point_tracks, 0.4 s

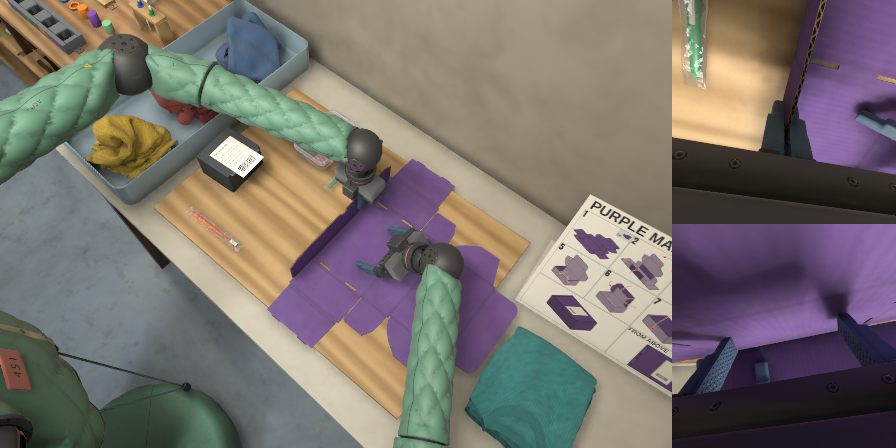R 98 57 1196, -56 -12 82, -65 67 -35, 110. L 56 -52 1228, 2 48 87, 76 56 -33, 3. Base. Camera 1108, -1 -48 -88
0: (411.2, 255.6, 1.098)
1: (393.2, 228.5, 1.219)
2: (358.9, 266.1, 1.173)
10: (359.3, 173.4, 1.123)
11: (361.8, 204.0, 1.224)
12: (354.6, 198.9, 1.232)
base: (0.000, 0.000, 0.000)

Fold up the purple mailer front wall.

0: (419.2, 259.0, 1.084)
1: (400.6, 232.2, 1.206)
2: (366.3, 270.3, 1.159)
10: (359.7, 173.5, 1.124)
11: (361.8, 203.8, 1.225)
12: (355.3, 199.2, 1.232)
